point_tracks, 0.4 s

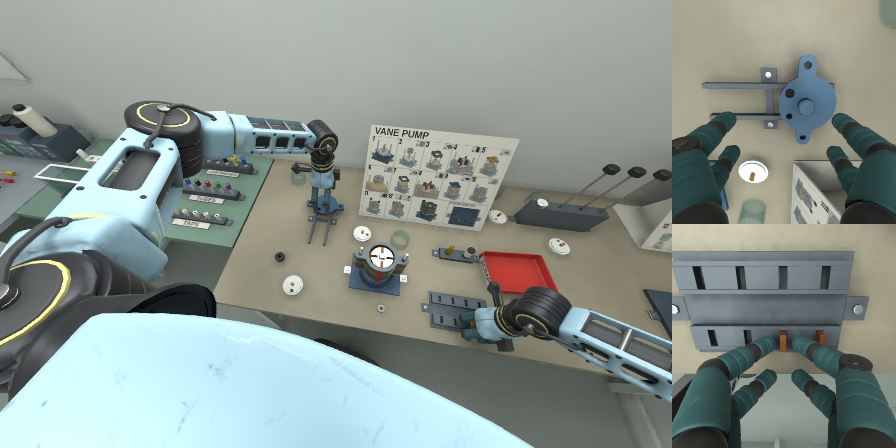R 355 275 575, -1 55 84, 99 14 -8, 15, tips 19 -15 131, 19 16 131, -19 15 131, -19 -15 131. L -36 -87 728, 0 55 84, 17 -83 54, 88, tips 18 52 131, 19 -52 131, -19 -53 131, -19 52 131. Base. Head 21 57. Camera 1446, 0 -55 -84
0: (502.8, 321.6, 0.475)
1: (466.2, 328.8, 0.577)
2: (480.3, 331.2, 0.574)
3: (0.019, -0.015, 0.131)
4: (0.019, 0.016, 0.131)
5: (-0.019, 0.015, 0.131)
6: (-0.019, -0.015, 0.131)
10: (321.8, 168.7, 0.628)
11: (327.0, 184.2, 0.757)
12: (320.4, 209.5, 0.699)
13: (0.018, 0.052, 0.131)
14: (0.019, -0.052, 0.131)
15: (-0.019, -0.053, 0.131)
16: (-0.019, 0.052, 0.131)
base: (0.000, 0.000, 0.000)
head: (0.374, 0.991)

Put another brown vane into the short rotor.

0: (500.9, 322.2, 0.480)
1: (465.2, 329.2, 0.582)
2: (479.1, 331.6, 0.579)
3: (0.019, -0.016, 0.131)
10: (321.7, 168.7, 0.628)
11: (326.9, 184.2, 0.757)
12: (320.3, 209.5, 0.700)
15: (-0.019, -0.052, 0.131)
